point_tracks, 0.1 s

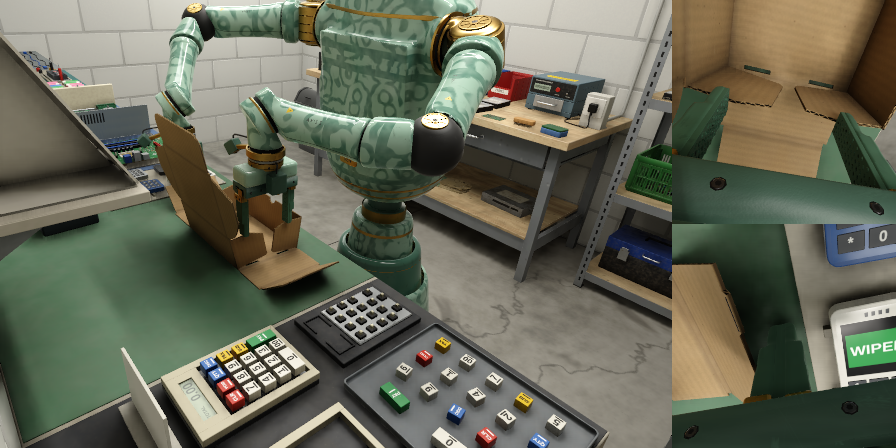R -371 -92 1159, 2 91 41, -65 -30 70, 0. L -134 -3 883, -7 88 48, 76 -27 60, 86. Base. Camera 504, 5 -88 -47
0: (180.6, 139.9, 1.110)
1: (189.8, 187.7, 1.152)
2: (186.4, 185.8, 1.166)
10: (264.8, 162.9, 0.825)
11: (287.7, 214.3, 0.914)
12: (241.1, 229.0, 0.851)
base: (0.000, 0.000, 0.000)

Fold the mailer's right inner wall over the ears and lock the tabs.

0: (181.1, 140.9, 1.106)
1: (190.8, 189.0, 1.146)
2: (187.4, 187.2, 1.160)
10: (265.8, 165.2, 0.829)
11: (289.8, 215.8, 0.919)
12: (240.9, 231.4, 0.853)
